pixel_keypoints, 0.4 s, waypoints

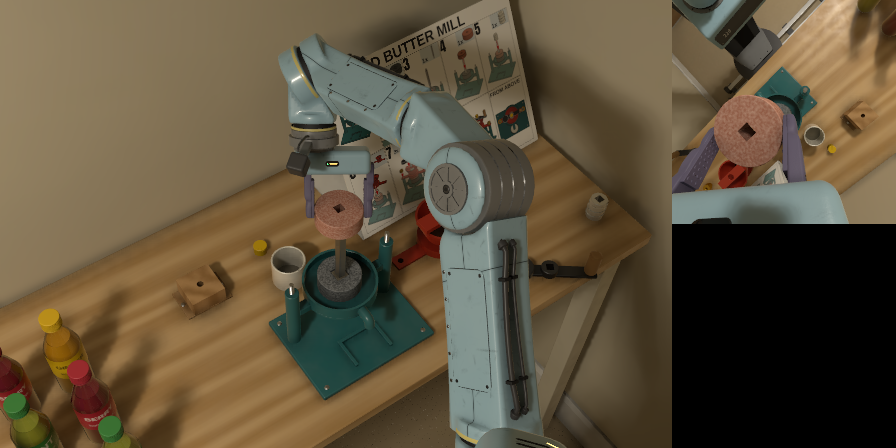R -30 -22 1265, 0 96 29, -100 1 -2, 69. Base. Camera 2062, 1 -62 -79

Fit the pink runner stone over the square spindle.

R478357507507480506452481507 B500500500
